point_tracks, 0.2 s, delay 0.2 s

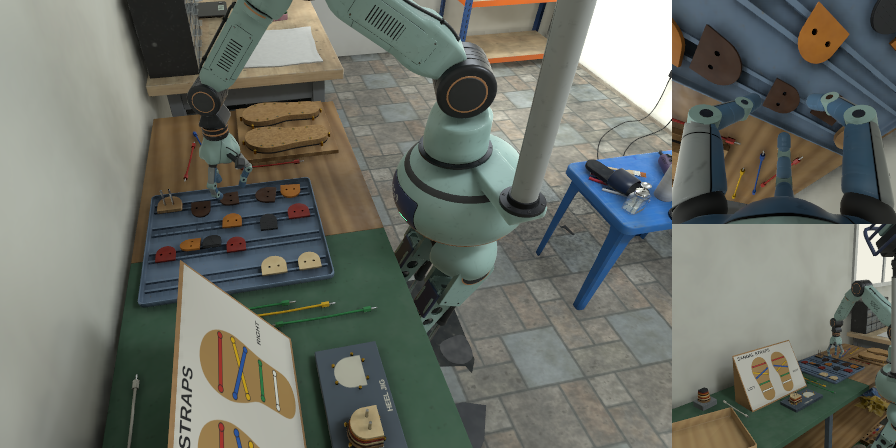R -279 -100 1171, -1 72 69, -98 14 -16, 59, tips 0 -37 147, 32 19 147, -32 19 147. Base. Camera 797, 0 -73 -69
0: (217.4, 144.0, 1.088)
1: (241.0, 181.8, 1.177)
2: (209.5, 185.9, 1.164)
3: (0.000, -0.037, 0.147)
4: (0.032, 0.019, 0.147)
5: (-0.032, 0.019, 0.147)
base: (0.000, 0.000, 0.000)

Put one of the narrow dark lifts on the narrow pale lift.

0: (219.3, 154.7, 1.110)
1: (242.3, 190.9, 1.200)
2: (211.5, 195.1, 1.187)
4: (0.033, 0.019, 0.147)
